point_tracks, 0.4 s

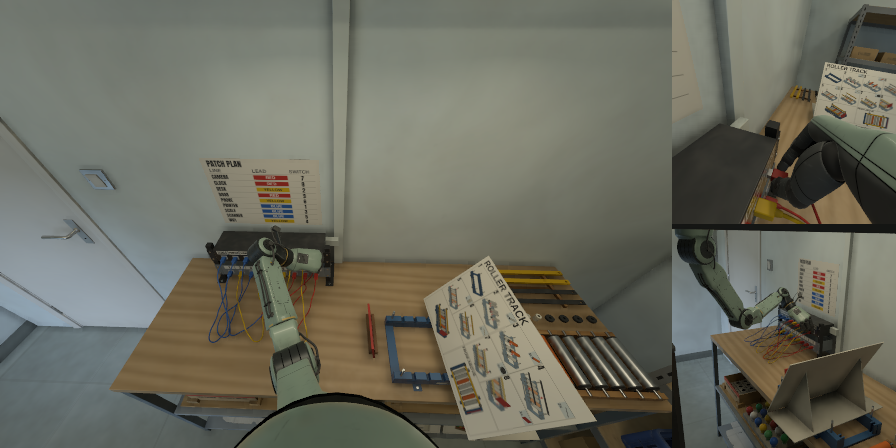R -86 155 934, 9 38 92, 99 1 -10, 3, tips 20 40 149, 22 70 150, 8 54 76, -14 51 67. Base. Head 0 41. Camera 901, 0 -75 -66
0: (307.5, 254.3, 0.823)
1: (310.6, 261.8, 0.935)
2: (316.3, 262.0, 0.933)
3: (0.020, 0.040, 0.149)
4: (0.022, 0.070, 0.150)
5: (0.008, 0.054, 0.076)
6: (-0.014, 0.051, 0.067)
base: (0.000, 0.000, 0.000)
head: (0.004, 0.722)

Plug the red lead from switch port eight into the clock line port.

0: (306.8, 257.4, 0.813)
1: (309.7, 264.6, 0.925)
2: (316.2, 264.8, 0.922)
3: (0.020, 0.038, 0.149)
4: (0.022, 0.072, 0.151)
5: (0.008, 0.053, 0.076)
6: (-0.014, 0.051, 0.068)
